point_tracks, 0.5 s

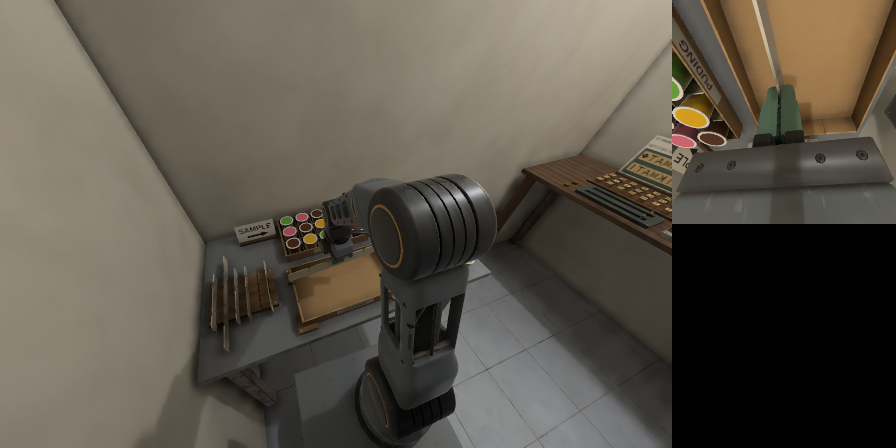R 4 106 693, -1 72 70, 40 64 -66, 1. Camera 662, 0 -72 -70
0: (336.8, 230.3, 0.609)
1: (335.0, 254.7, 0.700)
2: (337.7, 259.7, 0.686)

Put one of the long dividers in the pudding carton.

0: (340.1, 233.1, 0.620)
1: (338.5, 256.8, 0.711)
2: (340.7, 261.7, 0.697)
